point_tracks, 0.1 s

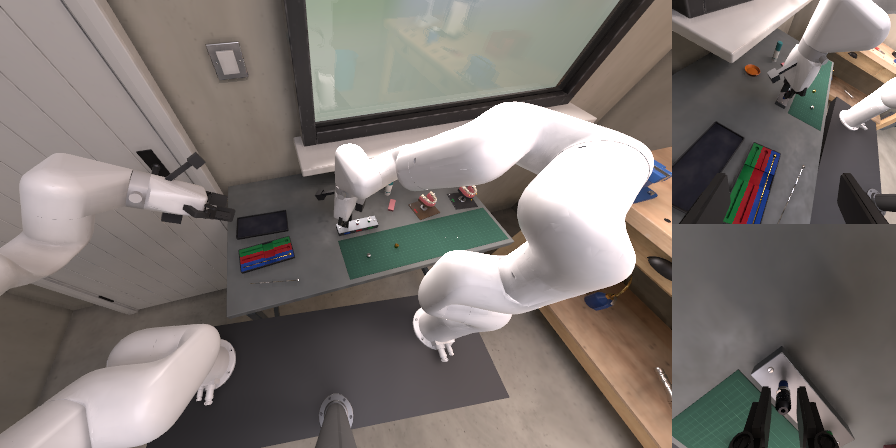R 35 -18 778, 0 58 82, 39 -75 53, 23. L -278 -42 559, 75 17 64, 54 41 -74, 89. Camera 694, 0 -57 -82
0: (346.4, 194.3, 0.680)
1: (342.8, 222.5, 0.767)
2: (347.4, 213.3, 0.790)
10: (164.3, 194.3, 0.482)
11: (227.8, 214.7, 0.519)
12: (220.4, 198.9, 0.599)

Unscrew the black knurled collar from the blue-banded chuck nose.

0: (346.3, 194.4, 0.680)
1: (340.1, 220.9, 0.771)
2: (349.8, 214.8, 0.786)
